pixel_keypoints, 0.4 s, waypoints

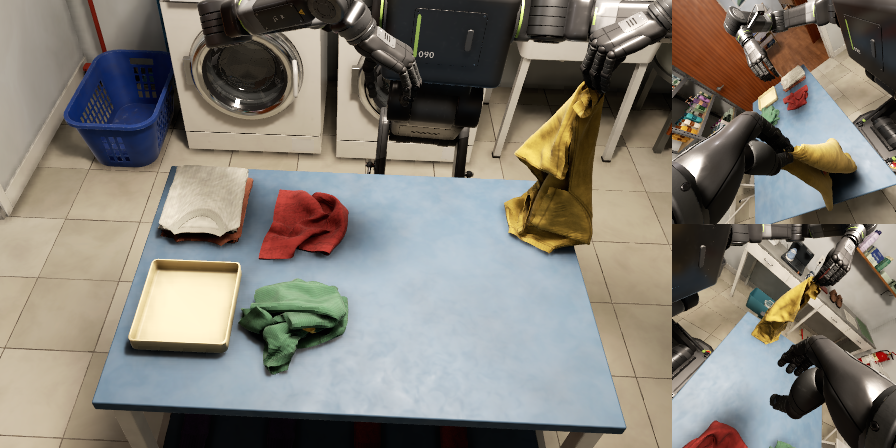R 102 -251 1180, 1 69 73, 100 7 -7, 43, tips 13 16 124, 22 75 128, 3 72 126, -12 74 122, -29 76 111. L 475 -263 1134, -6 69 72, 100 1 7, 0, tips 15 -42 125, 22 -54 126, 5 -51 125, -13 -47 122, -28 -49 109. Base. Camera 1034, 2 -69 -73

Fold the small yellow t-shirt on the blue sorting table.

R546239522528319523565325515t501496500i499506498m501508500r500506499l502507498 L791154446763252450752250448t506455471i497528486m500513493r500500500l500500500 B500500500
